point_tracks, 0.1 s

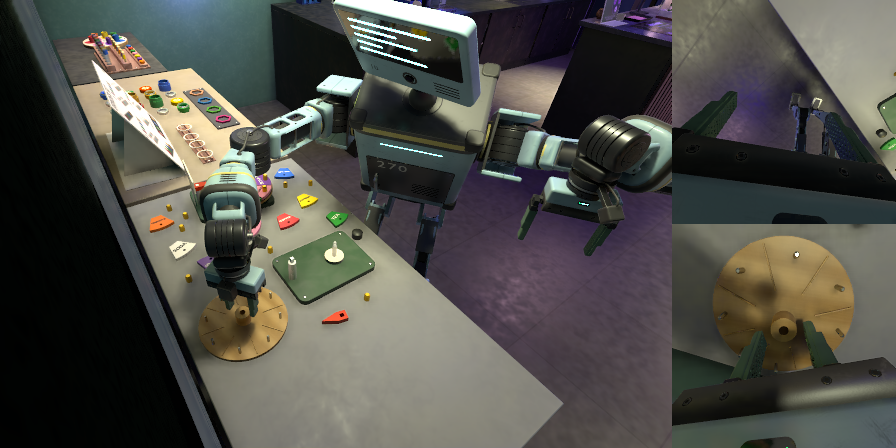R -208 183 822, -4 75 65, 95 23 -20, 47. L 424 32 720, -5 76 65, -94 -24 22, 110. Base. Camera 740, 5 -76 -65
0: (233.1, 269.1, 0.744)
1: (227.1, 301.7, 0.829)
2: (254.6, 309.9, 0.815)
10: (584.4, 188.7, 0.642)
11: (519.0, 230.9, 0.734)
12: (591.2, 248.1, 0.706)
base: (0.000, 0.000, 0.000)

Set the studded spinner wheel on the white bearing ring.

0: (233.5, 270.4, 0.746)
1: (227.3, 302.8, 0.832)
2: (254.8, 311.0, 0.818)
10: (584.4, 188.7, 0.642)
11: (519.0, 231.0, 0.734)
12: (591.2, 248.1, 0.706)
